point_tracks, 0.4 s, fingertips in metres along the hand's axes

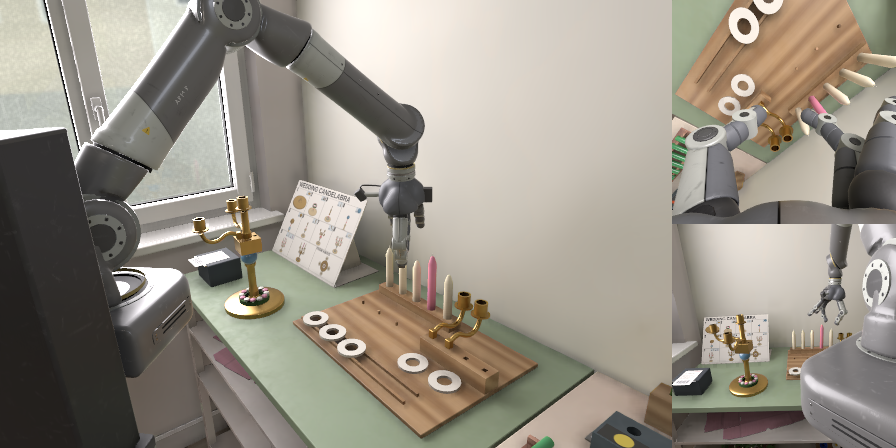R 154 60 1037, 8 91 40, 24 -41 88, 45, tips 0 -35 176, 30 122 160, 0 33 178, -30 124 157. Base. Camera 1405, -5 -94 -33
0: (401.0, 200.3, 0.989)
1: (400.8, 255.9, 1.008)
2: (403.8, 242.9, 1.065)
3 thumb: (0.000, -0.035, 0.176)
4 index: (0.030, 0.122, 0.160)
5 middle: (0.000, 0.033, 0.178)
6 ring: (-0.030, 0.124, 0.157)
base: (0.000, 0.000, 0.000)

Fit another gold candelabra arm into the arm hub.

0: (443.3, 215.6, 0.973)
1: (438.3, 271.2, 0.997)
2: (450.6, 258.6, 1.042)
4 index: (0.030, 0.126, 0.156)
6 ring: (-0.030, 0.125, 0.157)
